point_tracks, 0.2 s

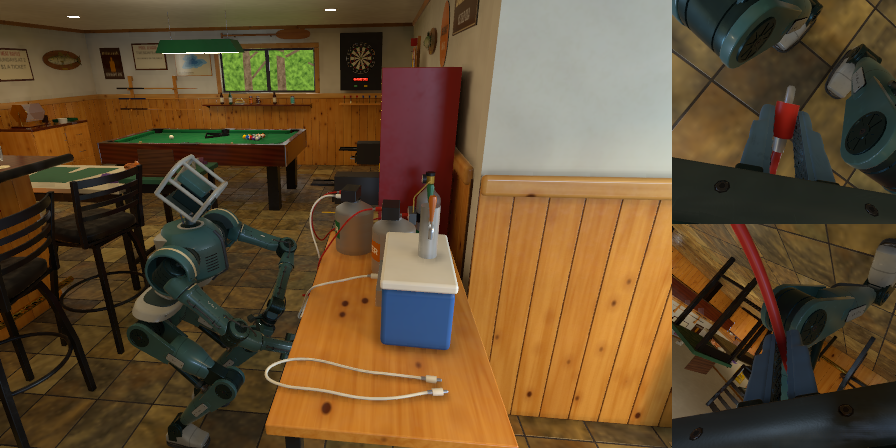R -244 536 1819, -50 15 85, -24 92 -30, 7. L -352 523 1775, -47 86 21, -32 -38 87, 17. Base. Camera 1605, -1 -93 -36
0: (291.1, 346.9, 1.717)
1: (280.8, 340.9, 1.824)
2: (279.1, 347.1, 1.815)
10: (265.6, 321.6, 1.751)
11: (252.9, 341.3, 1.791)
12: (254.2, 346.8, 1.759)
base: (0.000, 0.000, 0.000)

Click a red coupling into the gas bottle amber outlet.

0: (291.1, 346.9, 1.717)
1: (280.6, 341.7, 1.822)
2: (279.3, 346.2, 1.816)
10: (265.6, 321.6, 1.751)
11: (253.2, 342.5, 1.784)
12: (253.9, 345.5, 1.767)
